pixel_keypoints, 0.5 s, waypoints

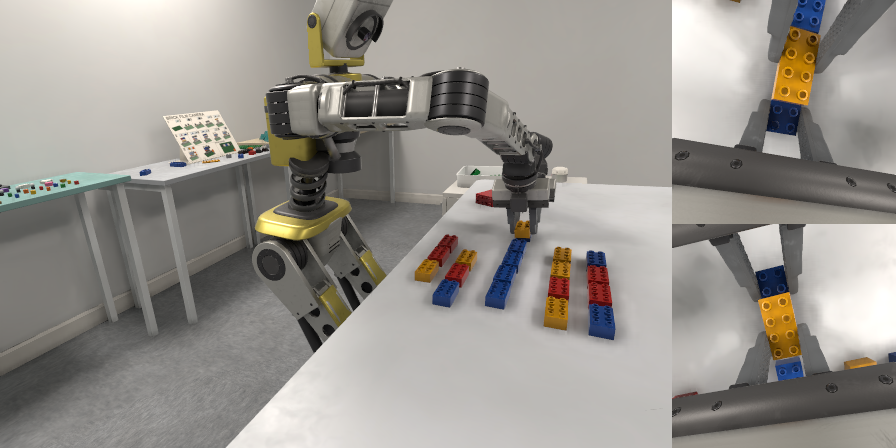R 433 9 946, 29 79 54, 86 3 -51, 31. L 464 9 1002, -17 98 -11, -87 -9 49, 31. Base. Camera 373, -7 -95 -31

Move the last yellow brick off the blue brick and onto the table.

R664429517678493489686490505 L692434500682504493690505508 B500500500
